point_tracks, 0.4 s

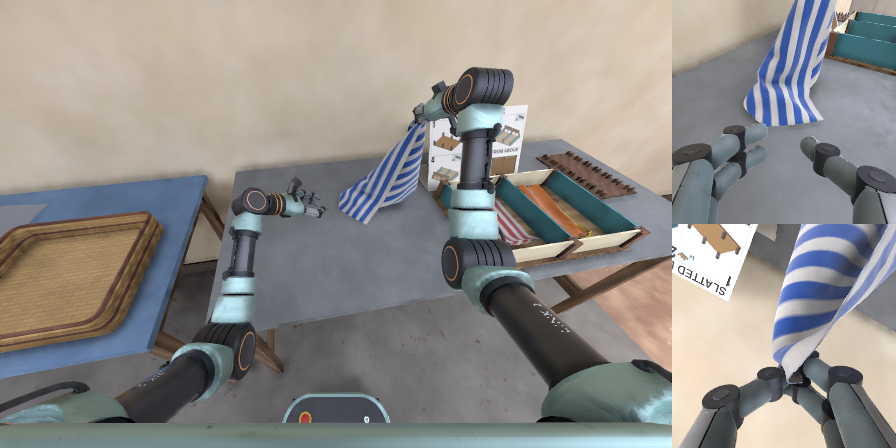R 242 -318 628, -10 -32 94, -81 57 11, 0, tips 0 3 141, 12 3 147, -12 -5 143. L -53 -64 726, 68 -6 73, 61 59 -52, 29, tips 0 24 145, 12 -23 146, -12 -23 147. Base. Head 0 48. Camera 615, 0 -67 -74
0: (445.4, 101.6, 0.515)
1: (424.5, 107.3, 0.626)
2: (418.4, 111.7, 0.629)
3: (0.000, 0.003, 0.141)
4: (0.012, 0.003, 0.147)
5: (-0.012, -0.005, 0.143)
10: (287.7, 203.4, 0.639)
11: (323.1, 207.6, 0.713)
12: (314.4, 199.3, 0.739)
13: (0.000, 0.024, 0.145)
14: (0.012, -0.023, 0.146)
15: (-0.012, -0.023, 0.147)
base: (0.000, 0.000, 0.000)
head: (-0.001, 0.838)

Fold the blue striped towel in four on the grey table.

0: (454.5, 109.9, 0.526)
1: (433.0, 115.0, 0.639)
2: (427.0, 119.3, 0.641)
3: (0.000, 0.022, 0.127)
4: (0.012, -0.022, 0.132)
5: (-0.012, -0.020, 0.134)
10: (287.7, 203.4, 0.639)
11: (323.2, 207.6, 0.713)
12: (314.4, 199.3, 0.739)
14: (0.012, -0.022, 0.146)
15: (-0.012, -0.022, 0.147)
